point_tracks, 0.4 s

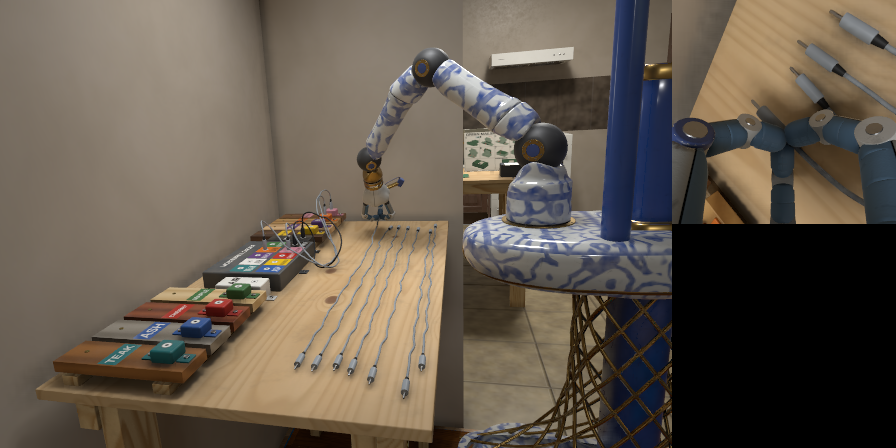R 149 -21 1576, 20 69 70, -14 73 -67, 2, tips 0 -7 130, 9 4 132, -9 4 133. Base. Camera 395, -6 -97 -23
0: (374.4, 190.5, 1.492)
1: (379.6, 214.5, 1.583)
2: (379.1, 219.2, 1.569)
3: (0.000, -0.007, 0.130)
4: (0.009, 0.004, 0.132)
5: (-0.009, 0.004, 0.133)
base: (0.000, 0.000, 0.000)

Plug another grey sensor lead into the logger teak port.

0: (373.0, 188.5, 1.490)
1: (378.4, 212.8, 1.581)
2: (377.9, 217.1, 1.567)
3: (0.000, -0.006, 0.130)
4: (0.002, 0.001, 0.128)
5: (-0.002, 0.001, 0.128)
